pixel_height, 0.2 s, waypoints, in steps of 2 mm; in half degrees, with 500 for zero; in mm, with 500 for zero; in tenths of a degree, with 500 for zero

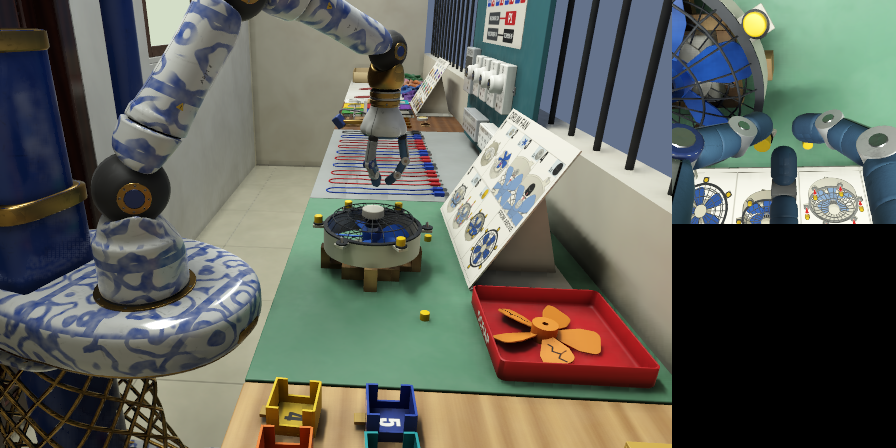R 96 303 1004, -1 100 0, 58 0 82, 16, tips 0 -17 146, 13 7 145, -14 8 145. Base. Camera 1256, 0 38 93, 100 -1 0

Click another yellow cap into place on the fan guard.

R405182469500500499499t500501499i498499499m503498499 B500500500
